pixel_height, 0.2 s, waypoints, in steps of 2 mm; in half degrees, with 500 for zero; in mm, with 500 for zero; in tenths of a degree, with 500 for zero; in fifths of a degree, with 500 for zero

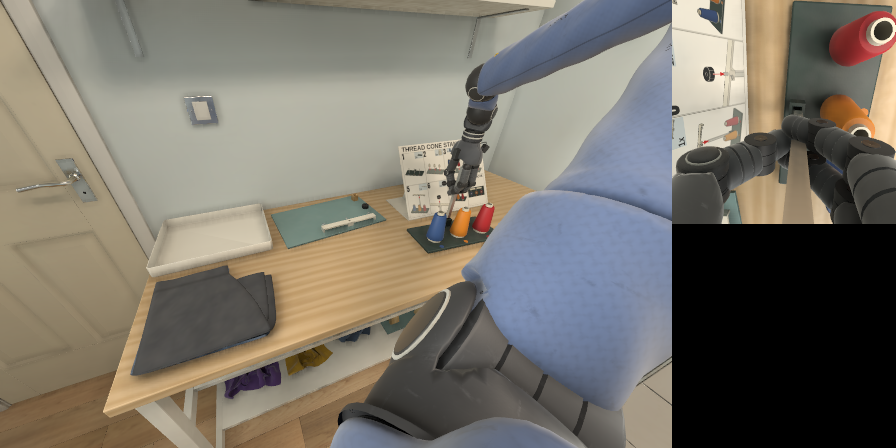R 424 381 801, -2 100 8, 29 8 -95, 0, tips 0 -5 175, 15 7 177, -15 4 178. Base. Head -52 33. Camera 1324, 0 55 83, 100 0 0

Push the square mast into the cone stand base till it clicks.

R453188471501500499500t500504498i500496499m500495497 B500500500 E501500
